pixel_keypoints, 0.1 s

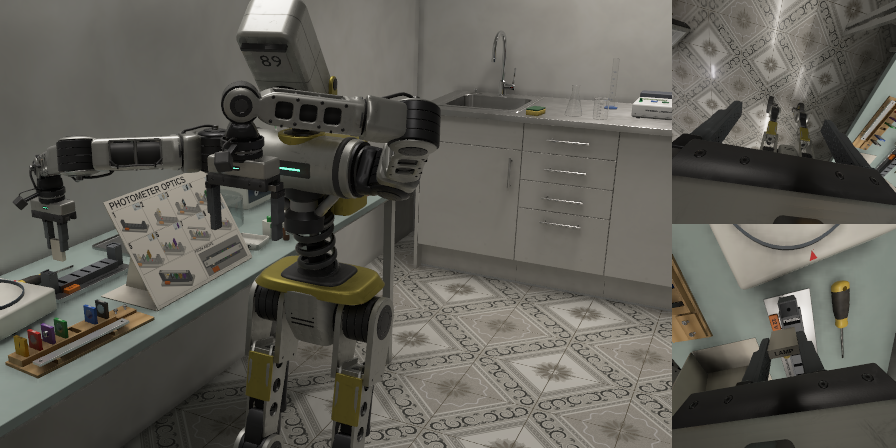R -714 54 2022, 1 95 31, -87 -15 46, 35. L -150 5 1311, 0 95 32, -89 -15 44, 110. Base. Camera 1639, 0 -95 -32

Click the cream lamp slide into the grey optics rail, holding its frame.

R218480512227547516221545508 L407398500 B500500500
